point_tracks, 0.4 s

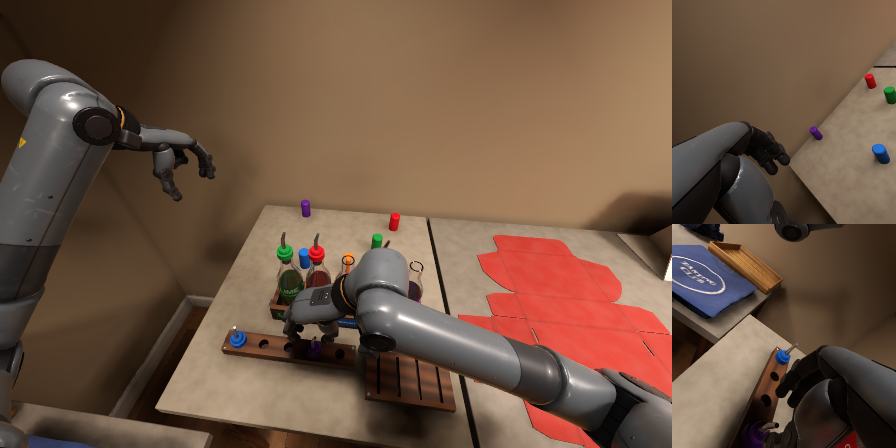R -48 217 507, -5 75 66, -98 -17 11, 38, tips 17 20 123, 26 74 124, 6 74 125, -13 40 67. L -290 -84 522, 2 71 70, -37 66 -65, 64, tips 16 -6 123, 27 -87 125, 6 -87 125, -13 -40 66. Base. Head 8 41. Camera 600, 0 -75 -66
0: (309.8, 300.2, 0.427)
1: (325.0, 337.4, 0.503)
2: (296.1, 330.9, 0.510)
3: (0.017, 0.020, 0.123)
4: (0.026, 0.074, 0.124)
5: (0.006, 0.074, 0.125)
6: (-0.013, 0.040, 0.067)
10: (161.4, 122.7, 0.438)
11: (174.5, 193.6, 0.495)
12: (205.3, 170.3, 0.550)
13: (0.016, -0.006, 0.123)
14: (0.027, -0.087, 0.125)
15: (0.006, -0.087, 0.125)
16: (-0.013, -0.040, 0.066)
base: (0.000, 0.000, 0.000)
head: (0.131, 0.719)

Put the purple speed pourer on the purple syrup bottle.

0: (311.4, 312.6, 0.454)
1: (325.4, 346.2, 0.530)
2: (298.3, 340.0, 0.536)
3: (0.016, 0.020, 0.123)
6: (-0.013, 0.041, 0.066)
10: (161.5, 122.7, 0.437)
11: (174.6, 193.6, 0.495)
12: (205.4, 170.3, 0.550)
13: (0.016, -0.007, 0.123)
16: (-0.013, -0.041, 0.066)
head: (0.133, 0.720)
